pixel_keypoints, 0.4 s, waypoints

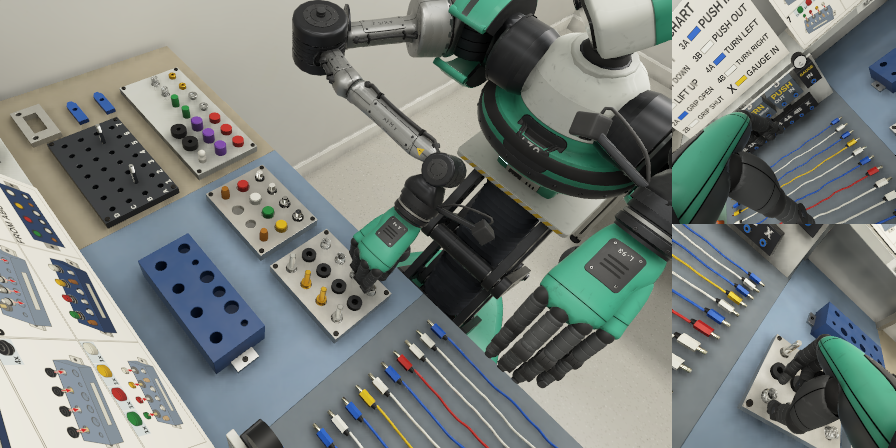R 66 96 778, -13 58 80, -74 48 -47, 11, tips 15 28 125, 15 65 125, 6 43 74, -10 40 66, -21 39 59. L 209 103 497, -13 58 80, 74 -48 47, 96, tips 15 12 123, 21 -106 124, 4 -106 125, -13 -107 122, -28 -104 102. Base. Camera 727, 13 -58 -80

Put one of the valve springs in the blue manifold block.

R550536524542583522528601519t500500499i500500500m500500500r500500500l500500501 L756556500 B500500500
